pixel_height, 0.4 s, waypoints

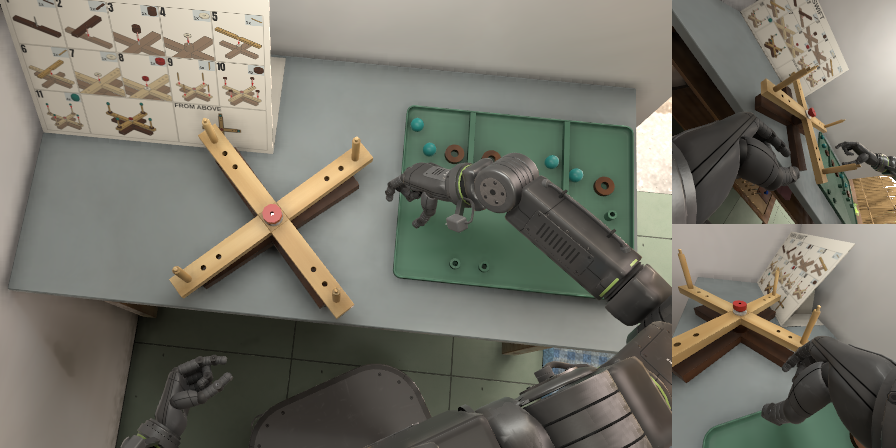R 107 1027 287, -29 90 -32, -69 4 73, 31, tips 13 9 105, 12 69 105, 5 37 63, -8 34 56, -18 33 50. L -175 1023 33, 91 -1 41, 37 -41 -83, 8, tips 12 -25 105, 13 -54 106, 6 -37 62, -8 -33 55, -18 -33 50. Base. Camera 1130, 0 97 25, 100 0 0

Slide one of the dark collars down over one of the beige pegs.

R447157078501559504501t500500500i500500500m500500500r500500500l501500499 L221369107500500500501t500500500i499500500m500500500r500500500l500500500 B500500500
